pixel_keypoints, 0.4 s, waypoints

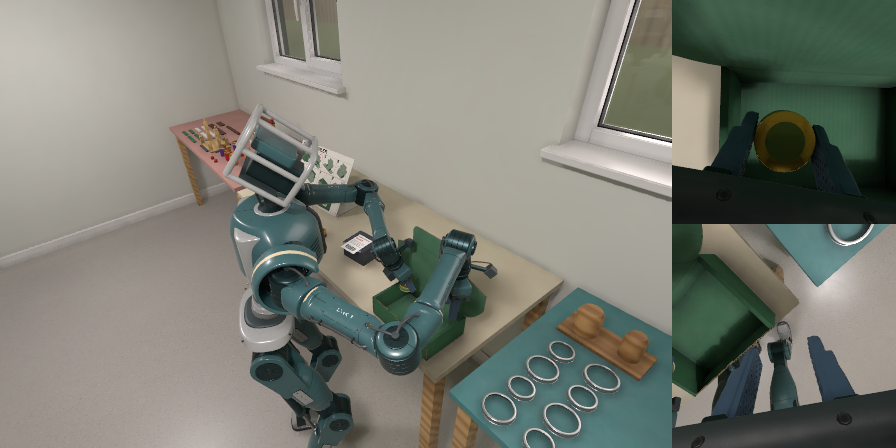R 303 222 1023, 4 84 55, 8 54 -84, 44. L 243 203 1301, 46 64 61, 41 46 -79, 47. Base. Camera 1829, -8 -83 -55

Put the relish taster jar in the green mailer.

R617571500 L561560494578598497570583491 B500500500
